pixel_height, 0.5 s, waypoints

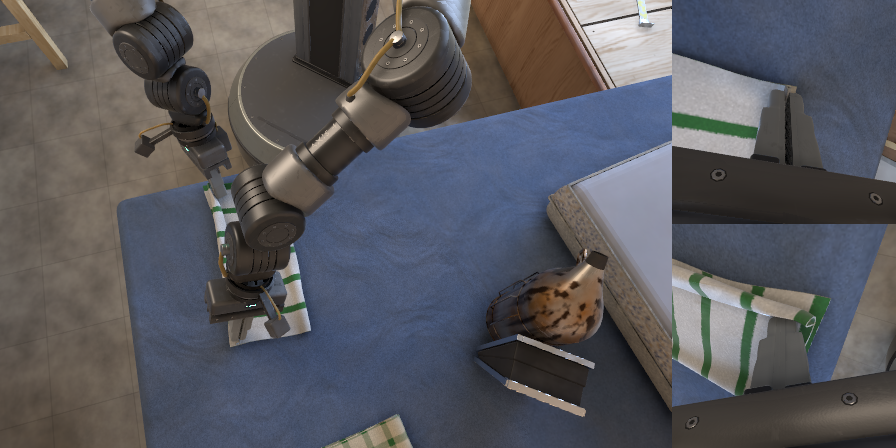R -186 786 352, 15 91 -40, -56 41 72, 0. L -132 776 96, -23 87 -43, -91 -35 -23, 2. Camera 803, 3 94 34, 100 -4 0

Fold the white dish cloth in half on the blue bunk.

R218189015500500500501 L237331027500500500515
